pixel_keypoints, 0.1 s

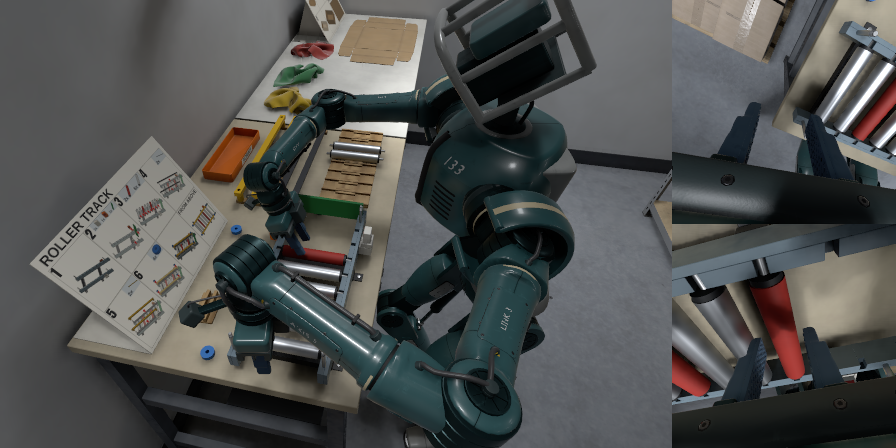R -82 47 1029, 37 71 60, 20 -69 69, 37. L -111 200 669, 0 71 70, -1 -70 71, 45. Base. Camera 843, 0 -71 -70

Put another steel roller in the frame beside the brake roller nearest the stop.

R445444483464513484469489485 L419621500 B500500500
